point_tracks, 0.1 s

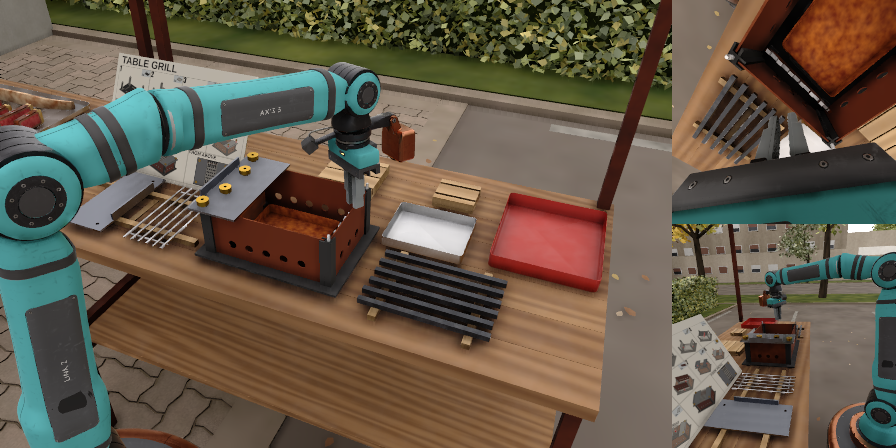R 37 -49 1147, 5 85 53, -52 -43 74, 12. Base. Camera 796, 0 -81 -59
0: (351.8, 142.3, 1.084)
1: (358.4, 201.6, 1.135)
2: (349.5, 195.1, 1.159)
base: (0.000, 0.000, 0.000)

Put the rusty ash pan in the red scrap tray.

0: (317.2, 148.4, 1.107)
1: (330.3, 204.8, 1.161)
2: (317.6, 201.1, 1.179)
